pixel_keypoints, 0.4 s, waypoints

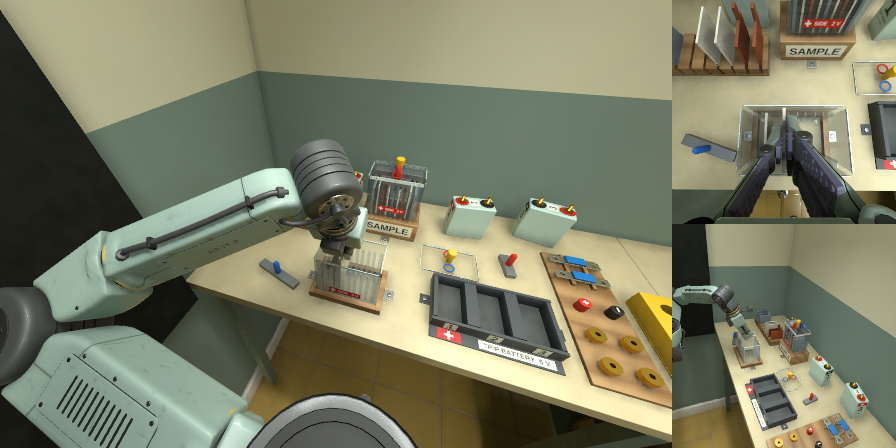R 20 47 504, 13 39 91, 95 21 -22, 3. Base. Head -2 42. Camera 497, 0 -74 -67

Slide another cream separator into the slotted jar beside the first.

R502517546504545534512547537 B500500500
